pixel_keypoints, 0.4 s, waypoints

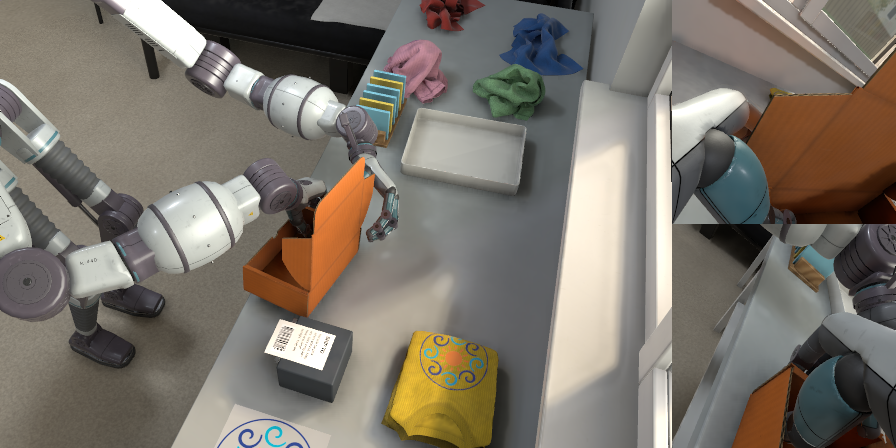R -54 3 1421, 15 71 69, 50 -66 56, 17, tips 22 39 153, 30 76 154, 5 77 154. L 47 2 1343, -45 85 -26, -88 -37 30, 51, tips 11 -23 152, 30 -94 155, 6 -94 155. Base. Camera 1830, 0 -66 -75

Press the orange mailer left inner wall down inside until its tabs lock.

R467442501471511500481492502t500500500i499500501m500500500 L558382507518442508550460506t497501500i500500500m500500500 B500500500
